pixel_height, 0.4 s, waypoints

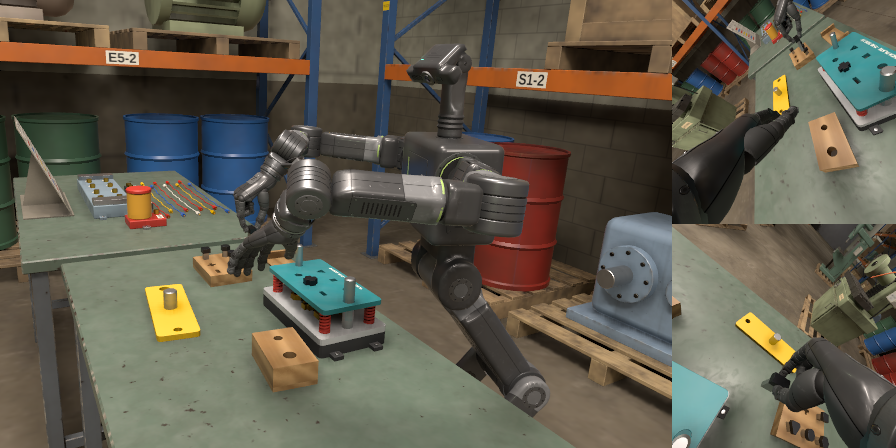R -194 393 1335, 0 100 0, -87 0 -49, 5, tips 15 33 124, 16 59 125, 7 45 63, -10 42 56, -22 42 51. L -87 373 912, 0 100 0, 64 0 -77, 23, tips 69 -88 86, 31 -122 114, 6 -130 121, -20 -123 115, -44 -104 100. Base. Camera 589, 1 27 96, 100 -5 0

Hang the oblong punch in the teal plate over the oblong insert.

R288240196500499499495t501514495i502486495m500500500r500500500l500500500 L275283217500500500499t500500500i500500501l500500500 B500500500
